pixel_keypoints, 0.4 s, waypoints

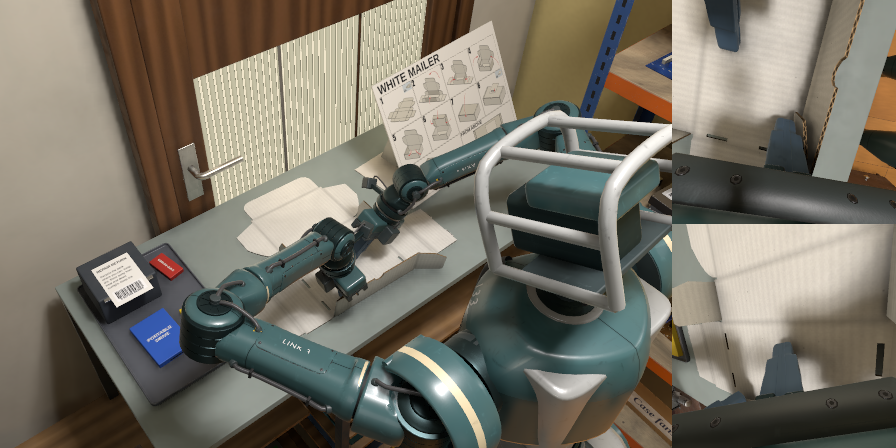R 37 65 1393, -54 70 47, 59 -8 80, 0. L 17 137 1304, 11 53 84, 60 64 -48, 0. Base. Camera 1059, 1 -70 -72

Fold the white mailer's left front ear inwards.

R546489504512550503520547507 L485535500502595492484564507 B499500500
